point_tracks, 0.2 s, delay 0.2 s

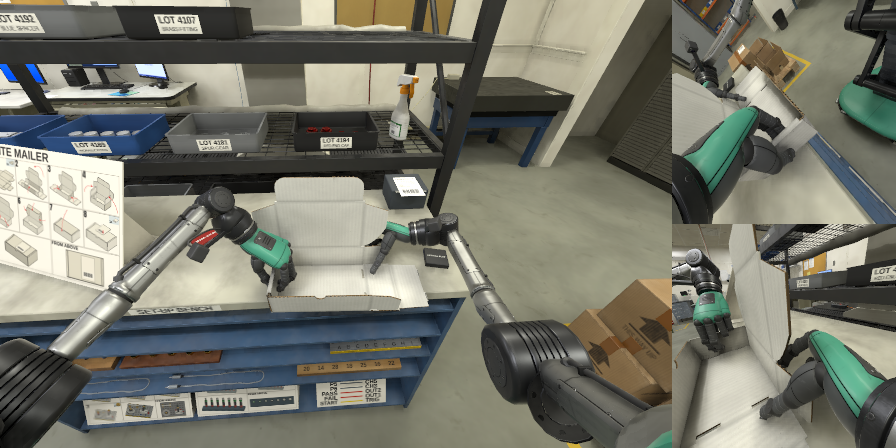R 58 73 670, -71 69 11, -63 -70 34, 73, tips 18 -12 123, 21 45 119, 6 107 125, -10 40 66, -22 39 60. L -138 135 592, -6 77 64, -99 -14 8, 5, tips 18 -37 123, 24 -59 125, 6 -56 123, -10 -43 56, -22 -42 51. Base. Head -8 36. Camera 709, 1 -78 -63
0: (392.2, 218.8, 0.656)
1: (369.9, 264.9, 0.654)
2: (346.1, 238.2, 0.686)
3: (0.018, -0.012, 0.123)
4: (0.021, 0.045, 0.119)
5: (0.006, 0.107, 0.125)
6: (-0.010, 0.040, 0.066)
7: (-0.022, 0.039, 0.060)
10: (268.7, 244.7, 0.515)
11: (268.8, 281.6, 0.593)
12: (279.4, 283.3, 0.591)
13: (0.018, -0.037, 0.123)
14: (0.024, -0.059, 0.125)
15: (0.006, -0.056, 0.123)
16: (-0.010, -0.043, 0.056)
17: (-0.022, -0.042, 0.051)
base: (0.000, 0.000, 0.000)
head: (-0.141, 0.628)

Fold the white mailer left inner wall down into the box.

0: (392.3, 223.4, 0.661)
1: (369.2, 268.6, 0.661)
2: (346.2, 241.5, 0.691)
3: (0.011, -0.012, 0.123)
4: (0.020, 0.045, 0.120)
7: (-0.021, 0.039, 0.060)
10: (269.8, 247.8, 0.519)
11: (271.2, 284.6, 0.596)
12: (279.7, 286.0, 0.594)
13: (0.017, -0.049, 0.120)
14: (0.022, -0.052, 0.123)
15: (0.006, -0.053, 0.122)
17: (-0.021, -0.042, 0.051)
